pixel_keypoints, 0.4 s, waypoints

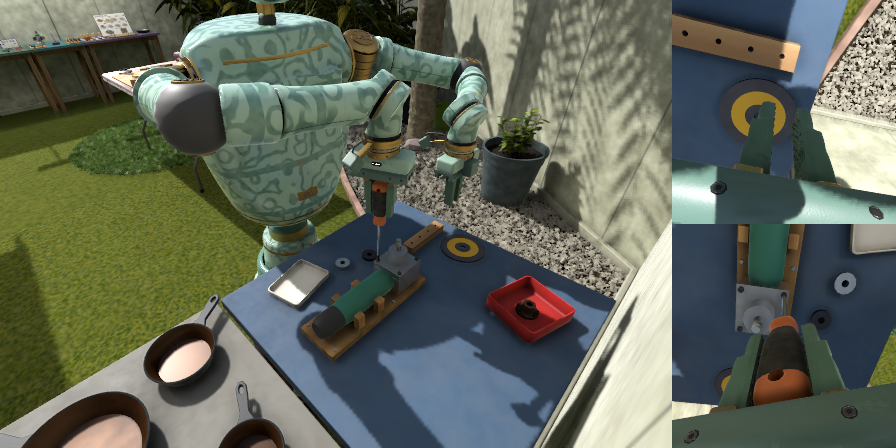R 87 -31 683, 5 81 58, -89 -23 39, 30. L 291 -66 873, 5 81 58, 73 -42 53, 16. Base. Camera 585, -5 -81 -58

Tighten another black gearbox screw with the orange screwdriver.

R544393502548480508539475496 L621393500 B500500500
